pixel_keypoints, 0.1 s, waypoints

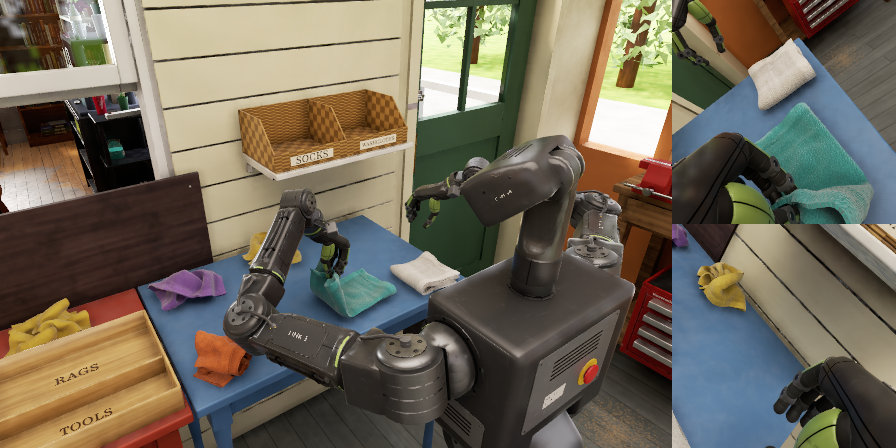R 240 -9 1326, -16 82 54, -83 -41 37, 30, tips 15 24 125, 21 69 125, 4 70 125, -13 70 122, -28 72 109. L -10 123 1133, -9 92 38, -78 17 -60, 2, tips 14 -39 124, 23 -56 126, 4 -56 125, -13 -49 122, -28 -51 109. Base. Camera 1536, -2 -89 -46

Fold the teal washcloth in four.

R592440500590500499572488501t500500500i500500500m500500500r500500500l500499500 L517495526506562521510561517t504471486i497519492m500510496r500500500l500500500 B500500500
